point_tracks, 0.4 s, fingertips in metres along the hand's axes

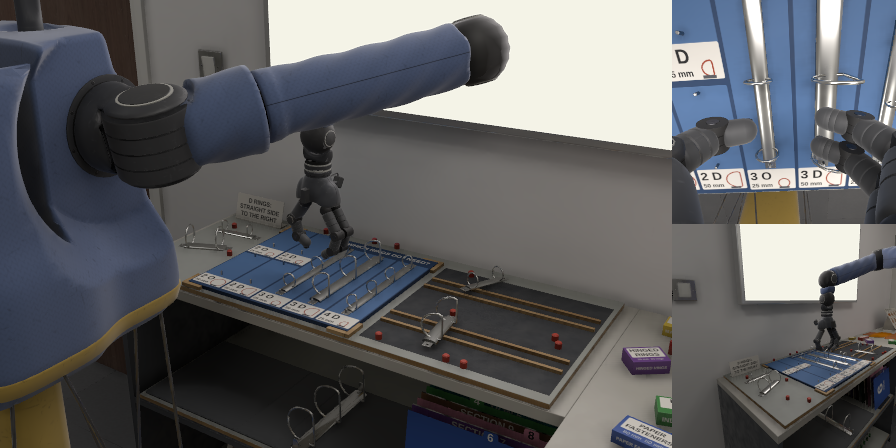R -41 56 1832, -1 93 36, 75 24 -61, 51, tips 0 -36 163, 15 38 167, -15 37 167. Base. Camera 1599, -1 -93 -36
0: (316.9, 197.5, 1.789)
1: (305.4, 243.4, 1.854)
2: (328.5, 251.5, 1.810)
3 thumb: (0.000, -0.036, 0.163)
4 index: (0.015, 0.038, 0.167)
5 middle: (-0.015, 0.037, 0.167)
base: (0.000, 0.000, 0.000)

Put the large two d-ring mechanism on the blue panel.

0: (343.7, 199.7, 1.740)
1: (325.4, 242.1, 1.825)
2: (354.0, 260.6, 1.736)
3 thumb: (0.000, -0.060, 0.176)
4 index: (0.015, 0.058, 0.178)
5 middle: (-0.015, 0.058, 0.178)
